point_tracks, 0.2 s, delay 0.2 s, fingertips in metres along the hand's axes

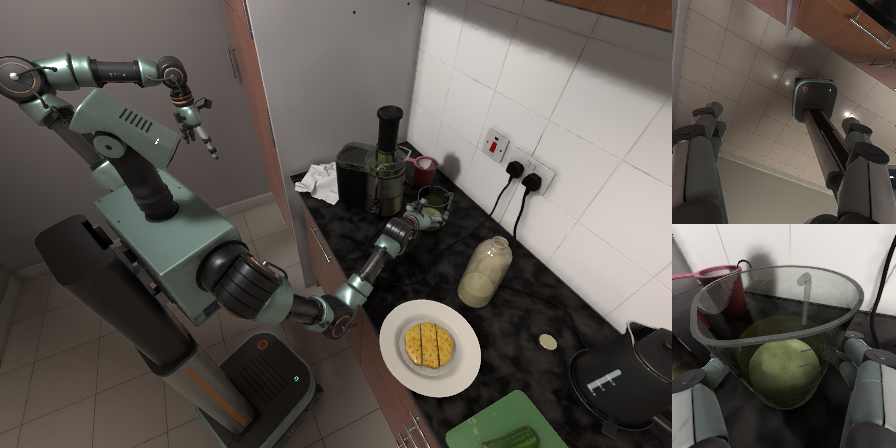R 332 -48 1131, 62 -31 72, 76 45 -47, 91, tips 0 -56 145, 12 53 147, -12 52 147. L -437 -252 1045, 4 68 73, 75 46 -47, 126, tips 0 75 145, 12 -74 147, -12 -74 147. Camera 1770, -4 -68 -73
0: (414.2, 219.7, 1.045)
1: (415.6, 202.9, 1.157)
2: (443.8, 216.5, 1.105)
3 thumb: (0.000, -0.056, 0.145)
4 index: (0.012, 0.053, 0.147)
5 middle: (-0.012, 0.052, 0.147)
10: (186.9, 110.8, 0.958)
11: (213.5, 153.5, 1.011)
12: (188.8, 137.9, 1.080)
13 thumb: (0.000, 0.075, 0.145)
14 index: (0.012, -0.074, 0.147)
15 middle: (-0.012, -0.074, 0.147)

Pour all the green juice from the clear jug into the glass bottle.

0: (414.2, 219.7, 1.045)
1: (415.2, 202.7, 1.158)
2: (444.3, 216.6, 1.105)
3 thumb: (0.000, -0.058, 0.145)
4 index: (0.012, 0.055, 0.147)
5 middle: (-0.012, 0.054, 0.147)
10: (186.8, 110.8, 0.958)
11: (213.4, 153.5, 1.011)
12: (188.7, 137.9, 1.080)
